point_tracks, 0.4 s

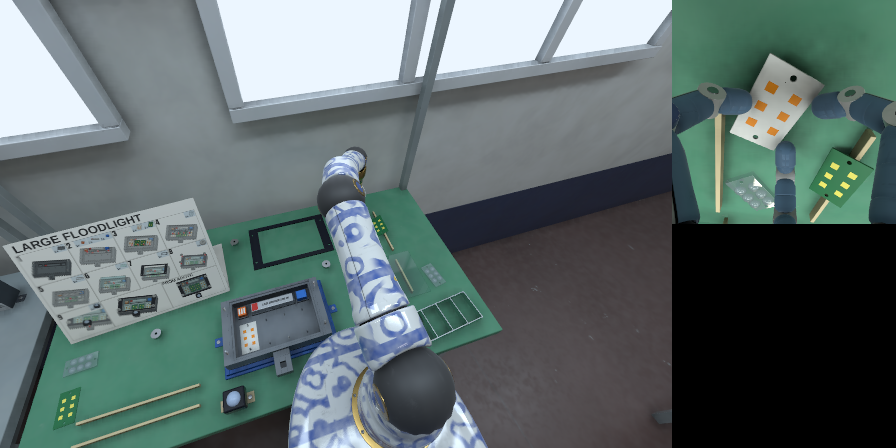R 55 -36 1051, -1 63 78, 100 0 1, 49, tips 0 -35 137, 26 17 136, -26 17 136. Base. Camera 1604, 0 -64 -77
0: (351.6, 189.6, 0.958)
1: (340.5, 213.1, 1.051)
2: (359.3, 213.1, 1.051)
3: (0.000, -0.035, 0.137)
4: (0.026, 0.017, 0.136)
5: (-0.026, 0.017, 0.136)
base: (0.000, 0.000, 0.000)

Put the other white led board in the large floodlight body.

0: (345.1, 186.8, 0.870)
1: (337.8, 212.7, 0.965)
2: (353.7, 211.6, 0.965)
3: (0.000, -0.032, 0.137)
4: (0.025, 0.015, 0.136)
5: (-0.025, 0.015, 0.135)
base: (0.000, 0.000, 0.001)
